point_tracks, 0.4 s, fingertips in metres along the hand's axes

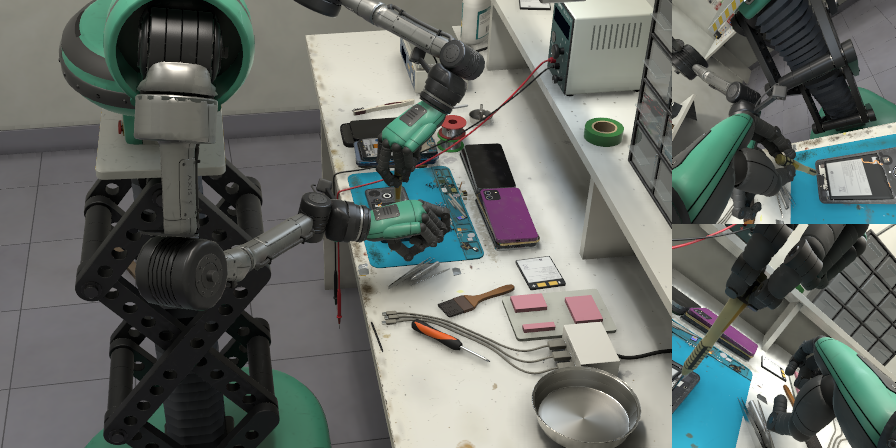R 163 36 1797, 62 59 52, 77 -57 -27, 16, tips 17 25 106, 17 68 107, 6 44 74, -10 41 66, -21 39 60. L 107 -80 1829, 0 84 55, 86 -28 42, 4, tips 15 -38 124, 24 -57 125, 6 -58 124, -11 -43 56, -22 -42 51. Base. Camera 1888, -1 -81 -58
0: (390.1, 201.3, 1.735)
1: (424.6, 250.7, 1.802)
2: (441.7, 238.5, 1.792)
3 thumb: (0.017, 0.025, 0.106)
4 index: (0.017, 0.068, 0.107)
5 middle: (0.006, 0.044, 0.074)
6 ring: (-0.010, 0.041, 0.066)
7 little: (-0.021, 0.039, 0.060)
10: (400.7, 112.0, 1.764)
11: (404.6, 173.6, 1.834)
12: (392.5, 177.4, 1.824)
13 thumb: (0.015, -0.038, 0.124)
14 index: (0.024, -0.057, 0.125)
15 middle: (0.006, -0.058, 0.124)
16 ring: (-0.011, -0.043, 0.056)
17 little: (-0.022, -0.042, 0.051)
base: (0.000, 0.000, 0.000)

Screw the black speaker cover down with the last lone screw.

0: (390.1, 201.2, 1.735)
1: (424.6, 250.7, 1.802)
2: (441.7, 238.4, 1.792)
3 thumb: (0.017, 0.025, 0.107)
4 index: (0.017, 0.068, 0.108)
10: (401.3, 113.0, 1.763)
11: (404.2, 175.1, 1.832)
12: (393.0, 176.9, 1.827)
13 thumb: (0.016, -0.049, 0.120)
14 index: (0.022, -0.052, 0.123)
15 middle: (0.006, -0.053, 0.123)
16 ring: (-0.010, -0.043, 0.057)
17 little: (-0.022, -0.042, 0.050)
